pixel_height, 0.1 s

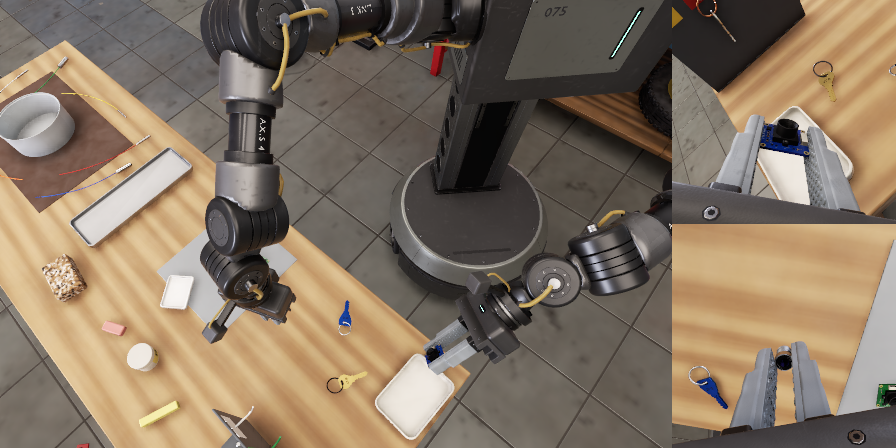R -162 736 226, 5 100 -4, -93 7 36, 13. L 113 698 143, -76 50 -41, -5 59 81, 31. Camera 819, -6 87 49, 100 6 0

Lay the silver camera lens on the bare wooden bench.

R270319045504518505496 L434356121500500500490
